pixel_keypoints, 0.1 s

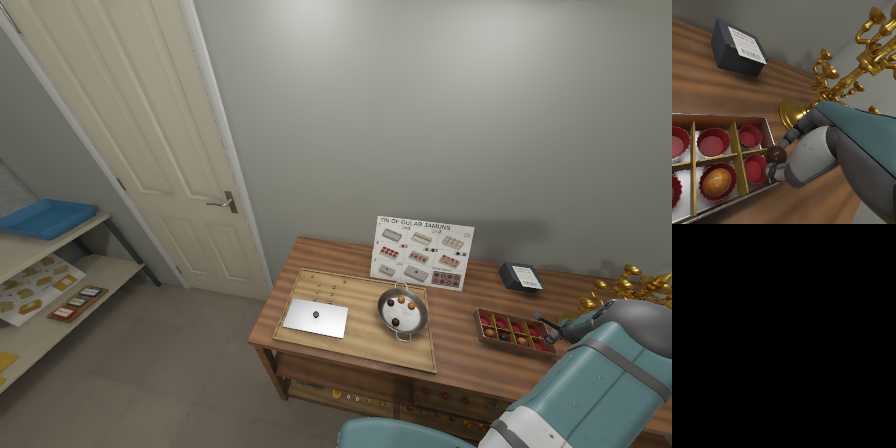R 755 400 785, 2 73 68, 89 -33 33, 14, tips 15 26 124, 15 66 125, 7 44 69. Base. Camera 890, 0 -78 -63

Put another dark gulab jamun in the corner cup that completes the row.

R732652520707675521710671515t501505499i501496499m500500500 B500500500
